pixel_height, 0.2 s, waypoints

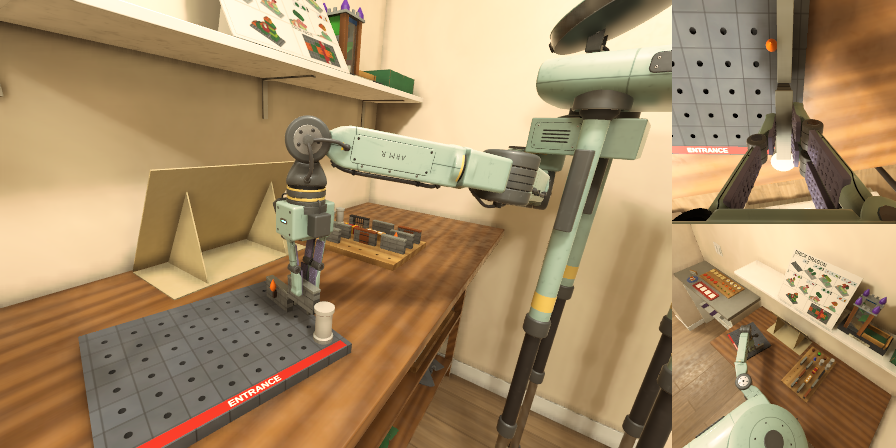R -43 259 496, 0 100 0, 75 0 67, 14. Base. Camera 355, 2 28 96, 100 -6 0

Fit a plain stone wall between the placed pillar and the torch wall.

R302293074500500500486 B500500500
